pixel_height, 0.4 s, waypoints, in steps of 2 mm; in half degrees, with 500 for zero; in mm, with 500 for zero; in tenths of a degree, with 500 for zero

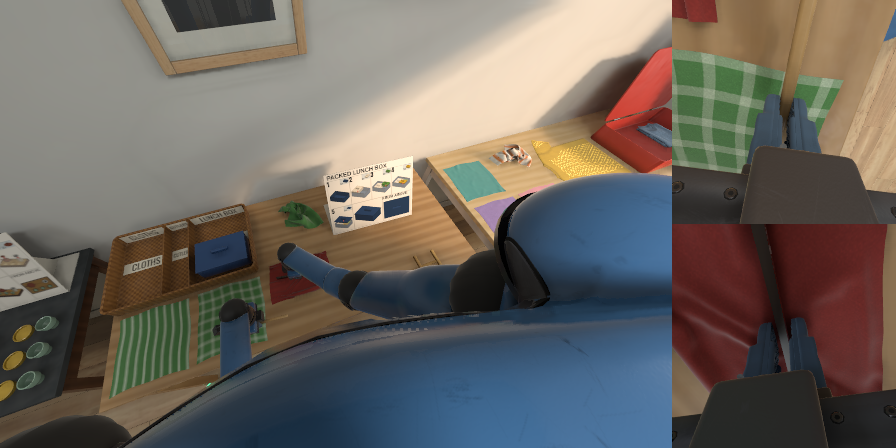R -168 950 324, 0 100 0, -19 0 98, 14. L -293 905 120, 0 100 0, 26 0 -97, 9. Base. Camera 1726, 0 85 52, 100 0 0

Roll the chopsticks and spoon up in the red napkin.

R296273391 L256322411500500500498 B500500500
